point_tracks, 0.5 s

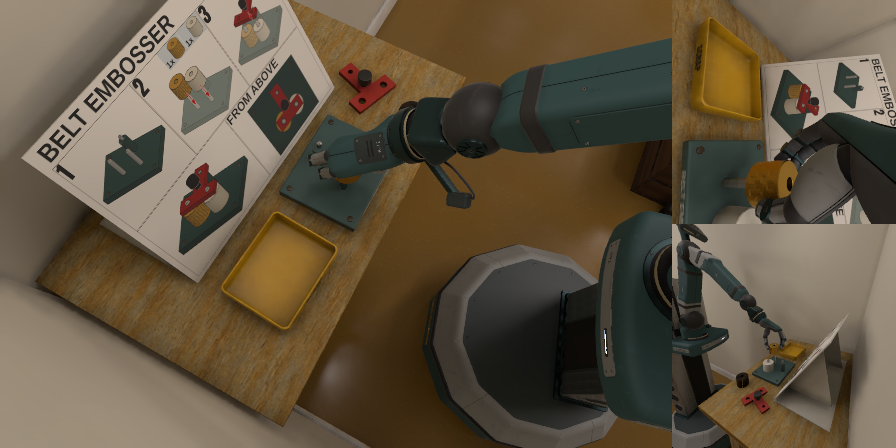R 18 -88 683, -11 -7 99, -98 16 -9, 41, tips 15 18 124, 22 74 125, 4 74 126. Camera 718, 3 -34 -94
0: (360.2, 156.3, 0.564)
1: (367.3, 159.5, 0.686)
2: (326.7, 165.7, 0.680)
3: (0.015, 0.018, 0.124)
4: (0.022, 0.074, 0.125)
5: (0.004, 0.074, 0.126)

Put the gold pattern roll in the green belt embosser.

0: (357.8, 160.8, 0.575)
1: (360.4, 163.8, 0.697)
2: (330.1, 168.5, 0.692)
3: (0.015, 0.040, 0.119)
4: (0.020, 0.059, 0.122)
5: (0.004, 0.066, 0.123)
